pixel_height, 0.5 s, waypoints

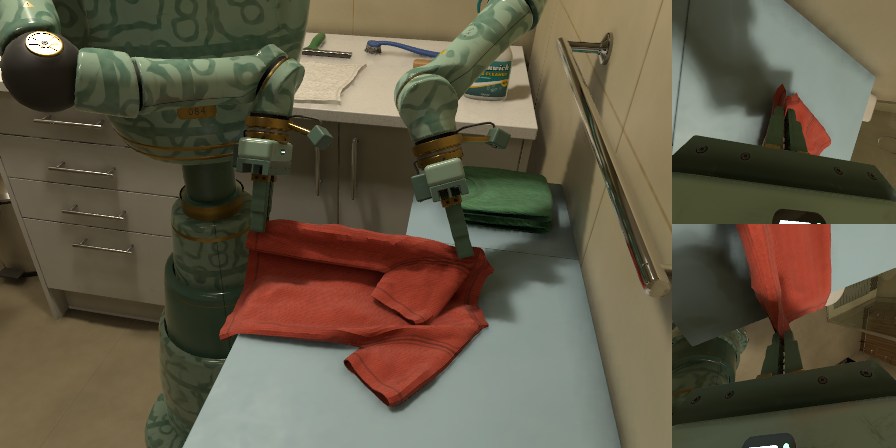R -109 467 696, -10 89 -45, -19 -46 -87, 4. L 177 464 633, 26 82 -51, -18 -48 -86, 4. Base. Camera 539, 0 56 83, 100 0 0

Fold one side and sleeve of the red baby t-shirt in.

R266228044496500501496 L461252047496500501496 B500500500
